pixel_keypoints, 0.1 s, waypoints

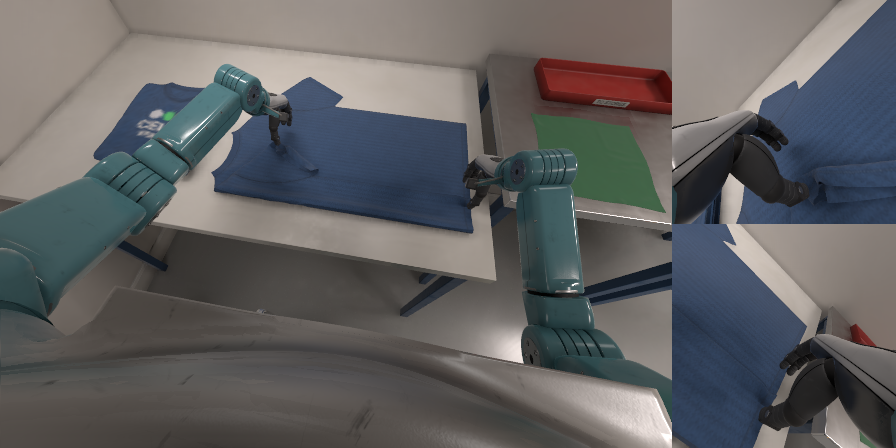R 326 -80 640, -1 50 87, 17 -86 49, 63, tips 15 8 124, 21 86 126, 4 86 126. L -149 -258 730, 0 47 88, -24 86 -46, 62, tips 15 -8 124, 21 -85 125, 4 -86 125. Base. Camera 585, 0 -46 -89

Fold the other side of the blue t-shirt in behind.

R660391493635465494632428491t500500500i499501499m500500500 L436302496442375502450347495t500500500i500500499m500500500 B500500500
